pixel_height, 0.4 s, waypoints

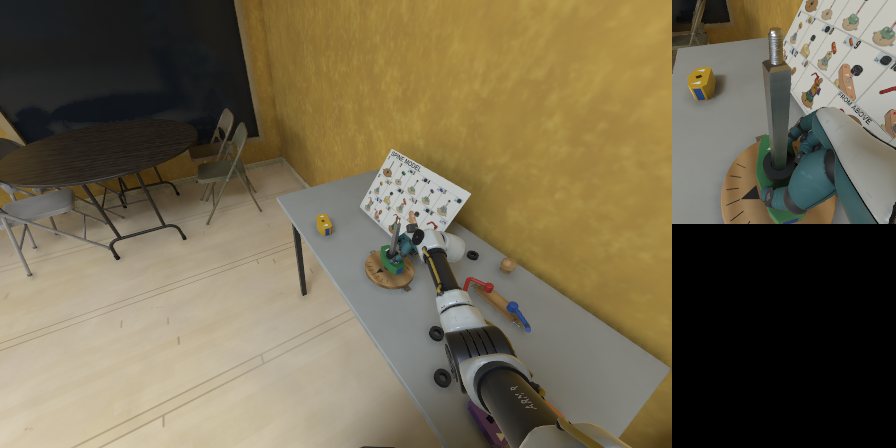R 198 637 637, -56 82 12, 19 -1 98, 37, tips 16 10 125, 15 82 125, 6 43 73, -10 42 62, -22 41 56. Base. Camera 722, 0 62 78, 100 0 0

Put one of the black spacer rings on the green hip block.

R404250114501490499512t499492499i500509500m500500501r500500501l500500501 B500500500
